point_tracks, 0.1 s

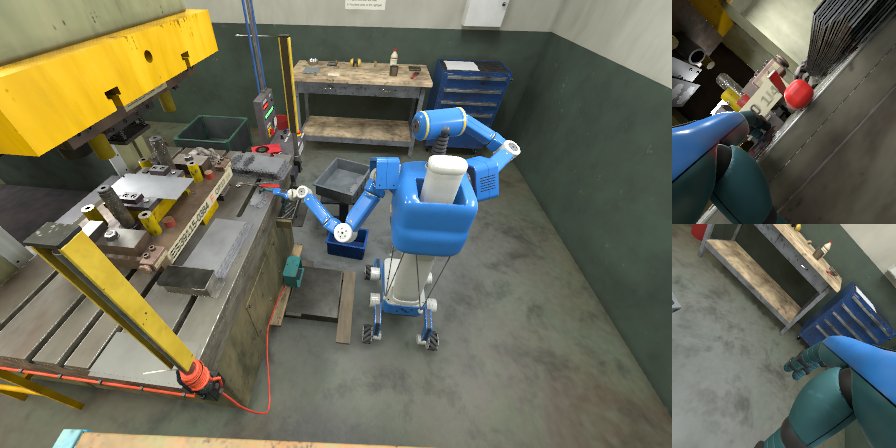R 637 -504 1702, 0 72 69, 11 -69 72, 96, tips 15 -12 123, 21 106 124, 4 106 125. L -365 -127 1602, -60 54 59, 78 56 27, 96, tips 16 36 106, 22 -130 106, 4 -131 108. Base. Camera 1336, 0 -72 -70
0: (445.2, 120.9, 1.619)
1: (441.4, 144.7, 1.661)
2: (438.3, 135.6, 1.744)
3: (0.015, -0.012, 0.123)
4: (0.021, 0.106, 0.124)
5: (0.004, 0.106, 0.125)
10: (281.5, 187.8, 1.532)
11: (279.8, 206.6, 1.618)
12: (262.7, 194.8, 1.587)
13: (0.016, 0.036, 0.106)
14: (0.022, -0.130, 0.106)
15: (0.004, -0.131, 0.108)
base: (0.000, 0.000, 0.000)

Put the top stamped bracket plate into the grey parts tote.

0: (445.2, 120.9, 1.619)
1: (441.3, 144.7, 1.661)
2: (438.2, 135.6, 1.744)
10: (281.3, 188.8, 1.527)
11: (279.7, 207.6, 1.614)
12: (262.5, 195.9, 1.582)
14: (0.021, -0.129, 0.107)
15: (0.004, -0.129, 0.109)
